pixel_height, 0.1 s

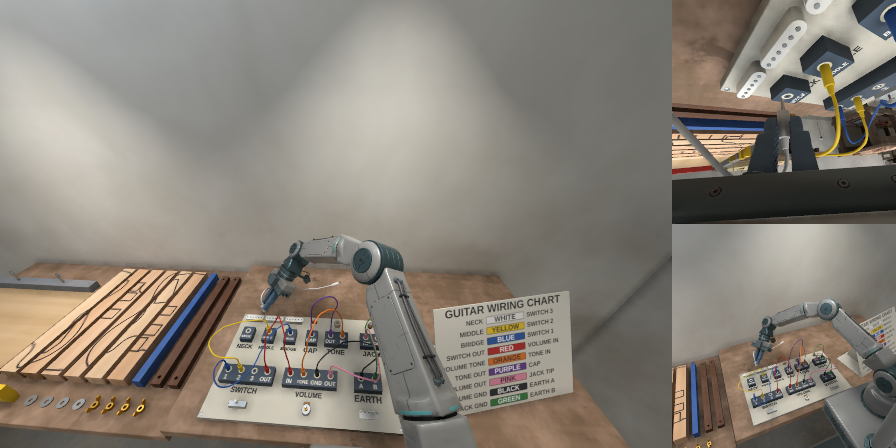R -249 661 523, -57 69 -45, 54 -9 -83, 10. Base. Camera 770, 0 53 85, 100 0 0

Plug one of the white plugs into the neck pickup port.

R258311094506487507490 B500500500
